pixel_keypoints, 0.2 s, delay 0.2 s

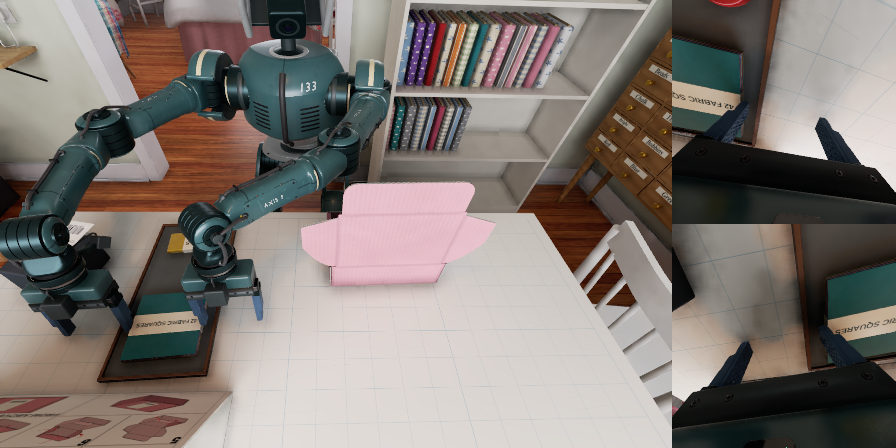R -439 188 566, -2 81 59, 100 -4 9, 94. L -200 174 586, 0 82 58, 99 -6 9, 94. Base. Camera 584, 3 -68 -74

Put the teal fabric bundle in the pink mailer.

R235582501233653500301646502 L378566500423630500359638499 B500500500
